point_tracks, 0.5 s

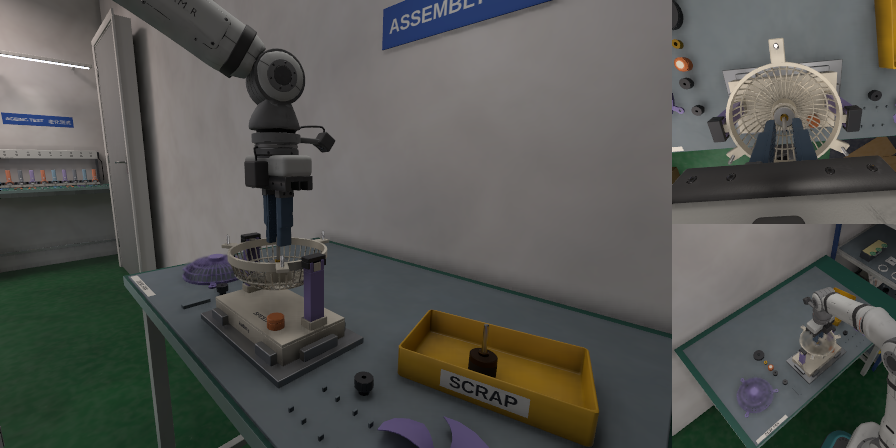R -88 19 507, -1 98 19, 68 15 -72, 20. Base. Camera 275, 1 -98 -19
0: (275.7, 155.2, 0.485)
1: (270.6, 233.0, 0.522)
2: (285.0, 237.4, 0.493)
base: (0.000, 0.000, 0.000)

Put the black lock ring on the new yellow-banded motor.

0: (283.9, 139.1, 0.569)
1: (273.4, 206.0, 0.619)
2: (298.0, 210.9, 0.563)
